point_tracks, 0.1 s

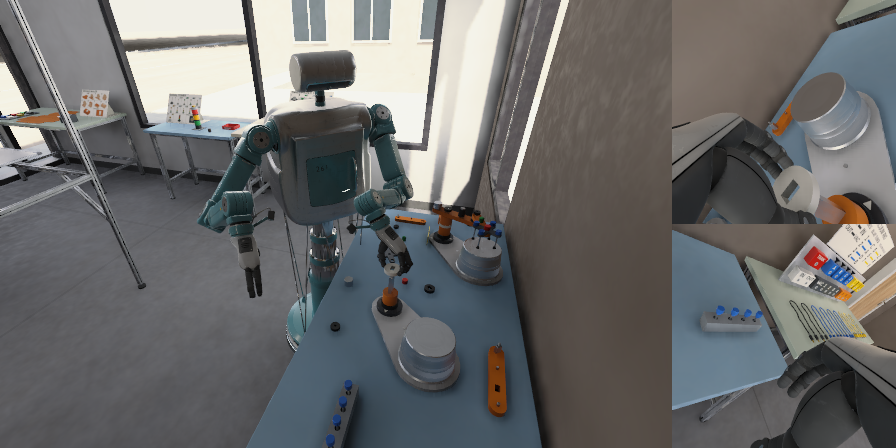R -217 162 888, 3 85 52, 25 50 -83, 59, tips 15 10 124, 21 84 125, 4 84 126. L 179 138 1025, 6 86 51, -75 -30 59, 46, tips 15 -13 124, 21 -74 125, 4 -74 125. Base. Camera 852, -3 -85 -53
0: (248.0, 246.5, 0.825)
1: (254.7, 273.2, 0.921)
2: (256.1, 292.1, 0.855)
3: (0.015, 0.010, 0.124)
4: (0.021, 0.084, 0.125)
5: (0.004, 0.084, 0.126)
10: (393.1, 234.9, 0.964)
11: (383.2, 263.0, 1.044)
12: (401.1, 271.0, 1.005)
13: (0.015, -0.013, 0.124)
14: (0.021, -0.074, 0.125)
15: (0.004, -0.074, 0.125)
base: (0.000, 0.000, 0.000)

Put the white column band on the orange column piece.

0: (248.0, 246.5, 0.825)
1: (254.7, 273.1, 0.921)
2: (256.2, 292.1, 0.855)
3: (0.015, 0.009, 0.124)
4: (0.021, 0.083, 0.125)
10: (393.1, 235.8, 0.965)
11: (385.1, 264.6, 1.041)
12: (398.9, 270.8, 1.011)
13: (0.016, -0.024, 0.123)
14: (0.020, -0.067, 0.124)
15: (0.004, -0.070, 0.124)
